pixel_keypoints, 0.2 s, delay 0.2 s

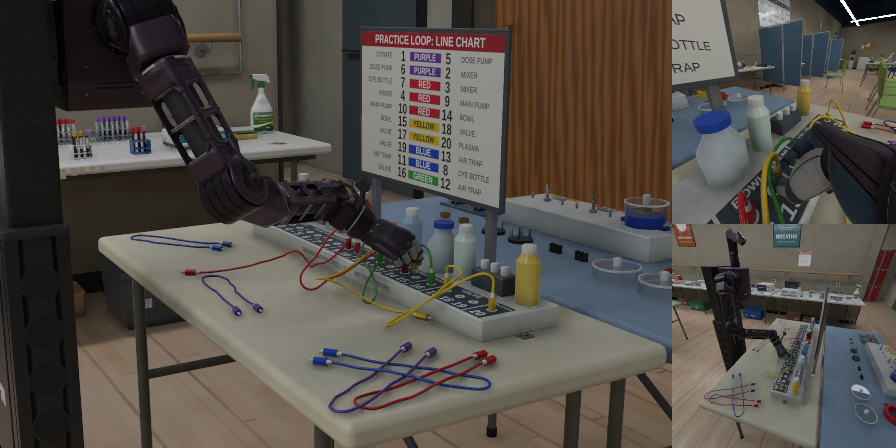R 145 68 1709, 46 62 63, 74 12 -67, 2, tips 13 29 104, 13 49 105, 6 38 52, -9 36 47, -18 35 43. Base. Camera 526, 0 -97 -22

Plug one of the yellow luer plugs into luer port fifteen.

R550497505573555504580557506t501507498i501492497m500500501r500500500l500500500 B500500500
